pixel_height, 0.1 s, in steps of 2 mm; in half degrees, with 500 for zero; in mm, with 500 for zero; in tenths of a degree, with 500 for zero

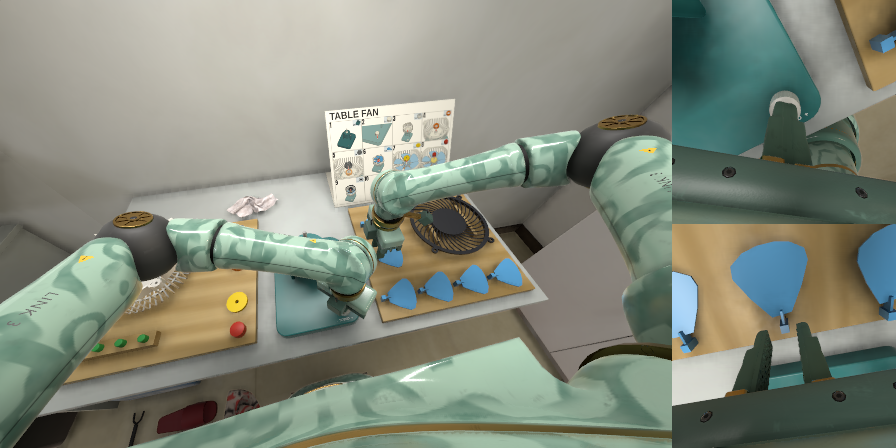R 112 510 309, 0 100 0, 21 0 -98, 26. L 20 528 167, 0 100 0, 84 0 -55, 0. Base. Camera 1366, 0 79 61, 100 0 0

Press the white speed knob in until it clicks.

R377247428500500500500 L343305415499500500500 B500500500
